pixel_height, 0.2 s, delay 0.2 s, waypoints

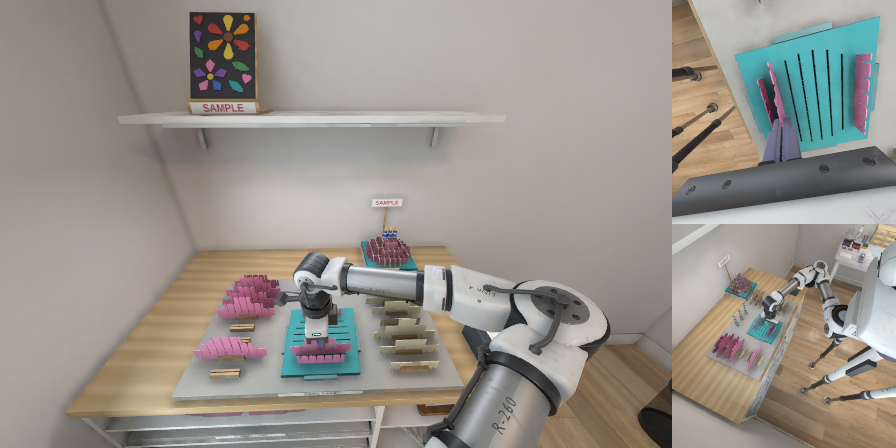R -39 531 348, 3 100 0, -4 0 100, 0. Base. Camera 619, 0 49 87, 100 0 0

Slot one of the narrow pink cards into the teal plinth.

R319342082500500500499 B500500500
